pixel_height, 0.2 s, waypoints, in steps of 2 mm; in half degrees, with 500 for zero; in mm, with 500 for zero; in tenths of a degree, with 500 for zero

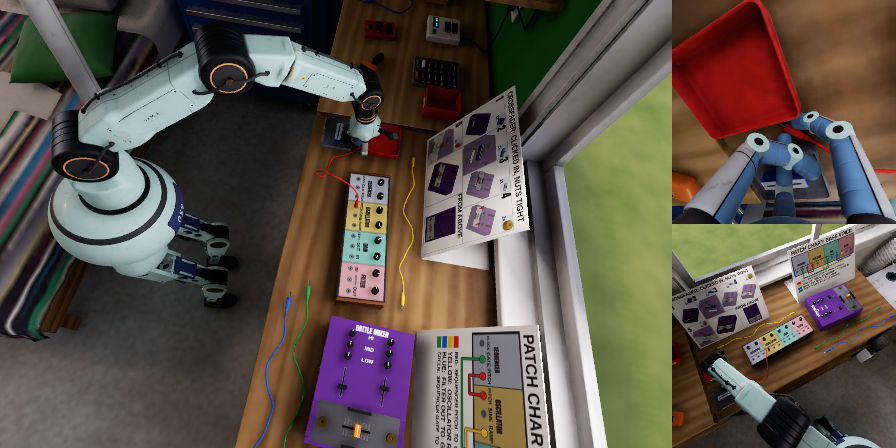R 144 861 685, 11 99 12, -86 16 -48, 26, tips 0 28 102, 15 9 146, -15 9 146. Base. Camera 1759, 6 90 42, 100 -6 0

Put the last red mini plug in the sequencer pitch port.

R363144449500500500496t500500500i497498500m503498500
